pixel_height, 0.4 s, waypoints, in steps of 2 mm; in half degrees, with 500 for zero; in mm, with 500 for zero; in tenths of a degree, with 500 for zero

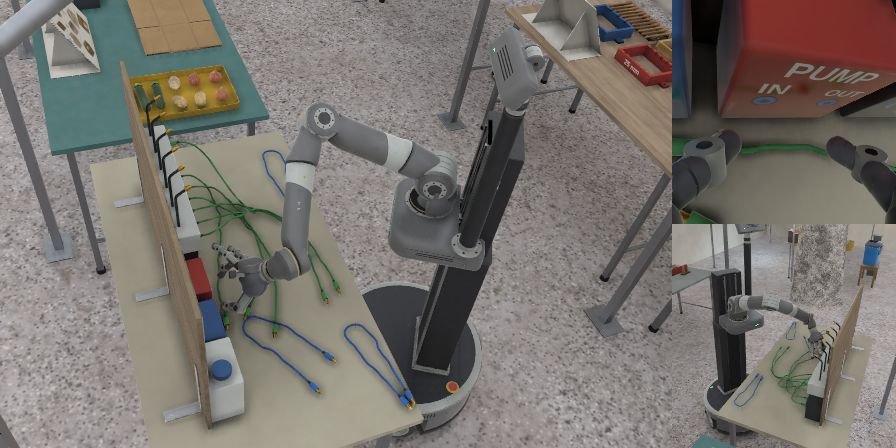R -182 1588 1187, -69 71 15, -19 -38 91, 70, tips 0 -48 175, 30 125 157, 0 45 176, -30 124 157. Base. Camera 2454, 7 73 68, 100 -9 0

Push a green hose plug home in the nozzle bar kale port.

R219289427500500500499t500500499i500499501m500500501r500500500 B500500500
